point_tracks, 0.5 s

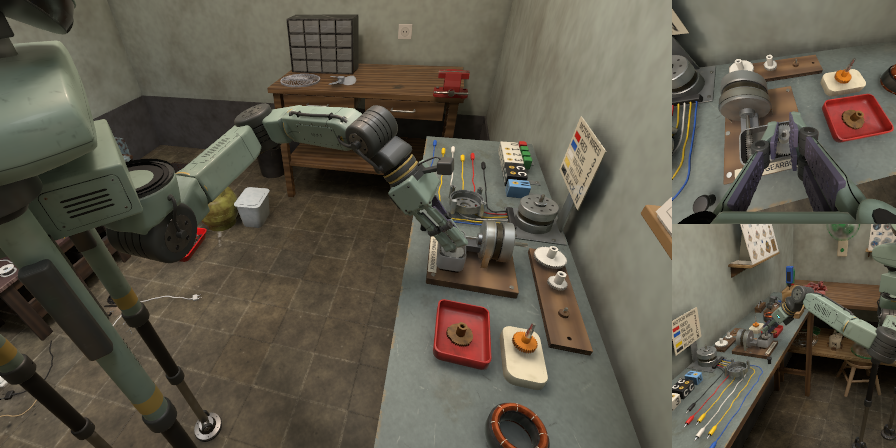R 219 23 656, 64 74 18, -46 56 -69, 13. Base. Camera 524, -4 -79 -62
0: (413.8, 186.4, 0.635)
1: (454.6, 230.4, 0.668)
2: (450.6, 240.8, 0.645)
base: (0.000, 0.000, 0.000)

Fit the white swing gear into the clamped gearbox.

0: (413.2, 190.8, 0.641)
1: (452.9, 236.2, 0.669)
2: (450.5, 242.5, 0.655)
